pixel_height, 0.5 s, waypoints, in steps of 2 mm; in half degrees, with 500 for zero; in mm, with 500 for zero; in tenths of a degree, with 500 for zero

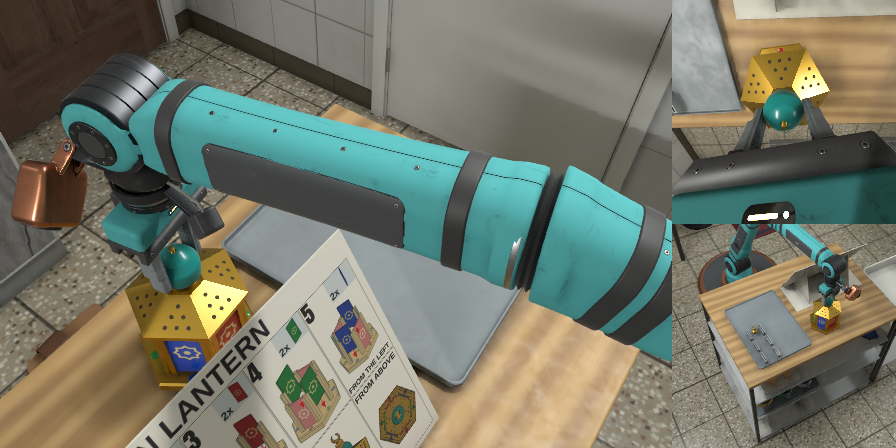R -197 602 450, 0 100 0, -43 0 -90, 51. Base. Camera 1581, -2 77 64, 100 2 0

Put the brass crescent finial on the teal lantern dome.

R176262489500500500517 B500499500
